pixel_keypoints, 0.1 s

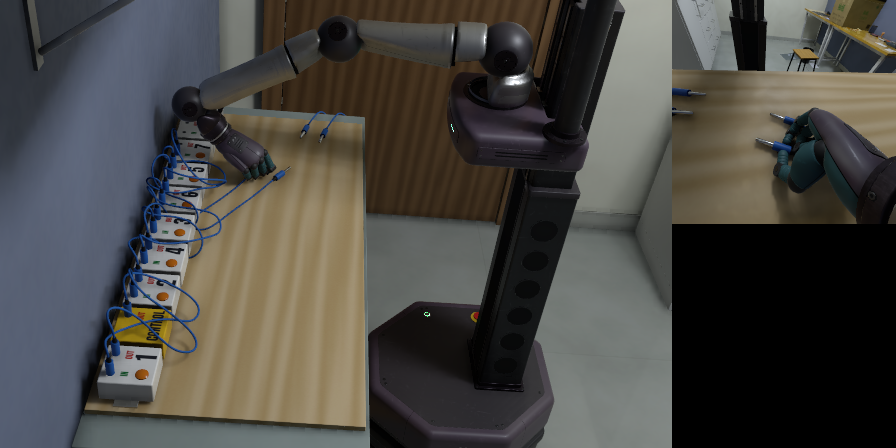R -176 -124 1933, 17 49 85, 84 38 -39, 2, tips 18 34 106, 18 57 108, 6 44 67, -10 40 60, -21 40 54. Base. Camera 1111, 7 -79 -61

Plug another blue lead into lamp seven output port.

R410374500421417499426420501t500507497i501493497m500500496r500501497l500501497 B500500500
